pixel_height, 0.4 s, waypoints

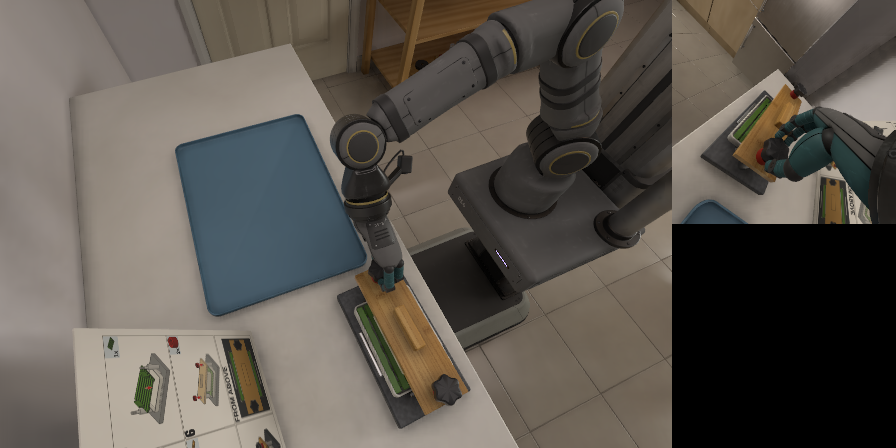R 77 541 226, 0 100 0, 34 0 -94, 30, tips 12 18 104, 21 60 105, 4 61 105. Base. Camera 674, 1 87 49, 100 -1 0

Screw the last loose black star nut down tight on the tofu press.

R380266133500615500485t503513497i498493498m501493498 B500500500
